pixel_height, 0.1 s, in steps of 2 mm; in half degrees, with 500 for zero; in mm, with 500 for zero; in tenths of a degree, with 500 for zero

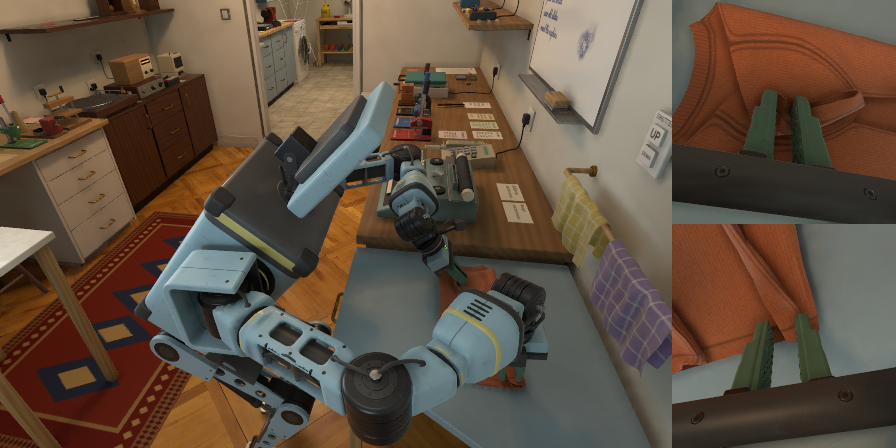R 326 693 491, 14 99 -2, 97 -14 -20, 20. L 308 688 778, 65 75 -13, -20 0 -98, 14. Base. Camera 1459, -2 55 84, 100 4 0

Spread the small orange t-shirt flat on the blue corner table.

R506372383500500502500 L459277385501500503500 B500500500
